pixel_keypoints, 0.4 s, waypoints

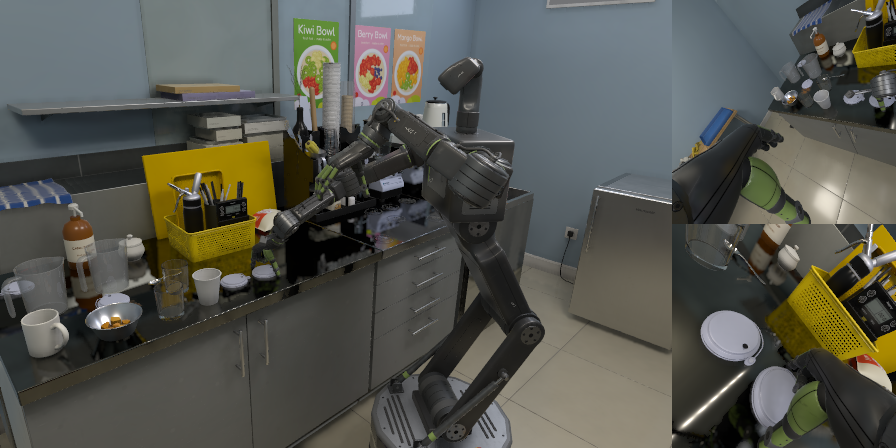R -249 160 1618, 3 91 41, -84 -20 50, 71, tips 15 -12 123, 15 104 124, 6 44 74, -10 40 66, -21 39 59. L 18 -76 1166, -2 94 34, 99 -3 13, 96, tips 15 12 123, 21 -106 124, 4 -106 125, -13 -107 122, -28 -104 102. Base. Camera 707, 2 -94 -33

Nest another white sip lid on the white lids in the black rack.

R425520501437571502420563499t500511501i500494500m500500500r500500500l500500499 L507383501529453501483454501 B500500500
